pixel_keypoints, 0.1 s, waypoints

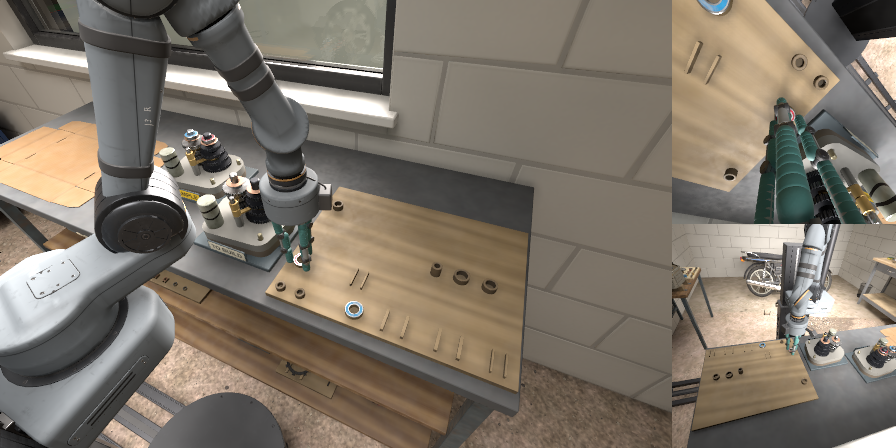R -72 69 687, 3 71 70, -54 60 -59, 33. Base. Camera 557, -4 -71 -70

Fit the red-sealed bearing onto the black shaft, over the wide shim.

R451459468466516468453536475 B500500500
